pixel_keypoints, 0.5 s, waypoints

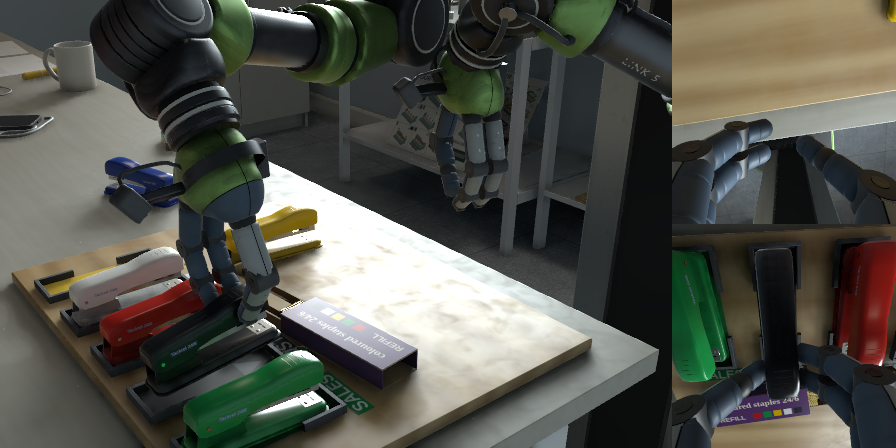R -87 64 670, 6 89 45, -64 -32 70, 20, tips 0 -20 145, 12 17 147, -12 16 146. L 134 -38 840, 0 92 40, -37 -37 85, 20, tips 0 19 145, 12 -18 147, -12 -18 147. Camera 1160, -1 -92 -40

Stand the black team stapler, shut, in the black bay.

R370438515403637515388622500t500521491i500482492m500484493 L630280500615437498632453503t500500500i500500500m500500500
